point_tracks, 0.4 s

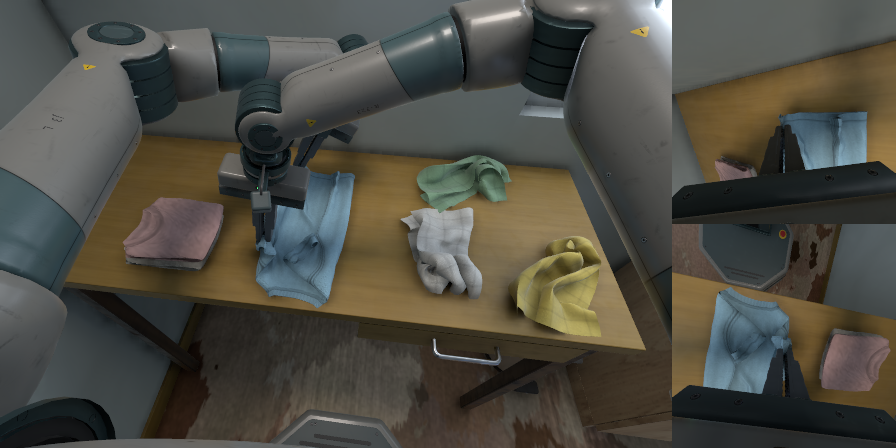R -133 16 613, -18 57 80, -98 -18 -9, 5. L -81 -144 754, -44 50 75, 89 35 29, 4. Base. Head 7 53. Camera 1414, 0 -60 -80
0: (264.3, 189.6, 0.517)
1: (270.2, 232.8, 0.614)
2: (256.9, 230.4, 0.612)
10: (320.8, 122.2, 0.665)
11: (304.3, 162.6, 0.757)
12: (294.8, 158.4, 0.751)
base: (0.000, 0.000, 0.000)
head: (0.122, 0.920)

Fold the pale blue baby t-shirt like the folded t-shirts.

0: (297.1, 195.1, 0.524)
1: (289.8, 234.2, 0.622)
2: (279.3, 234.5, 0.615)
10: (339.0, 132.5, 0.678)
11: (310.0, 165.9, 0.763)
12: (301.2, 160.0, 0.752)
head: (0.120, 0.919)
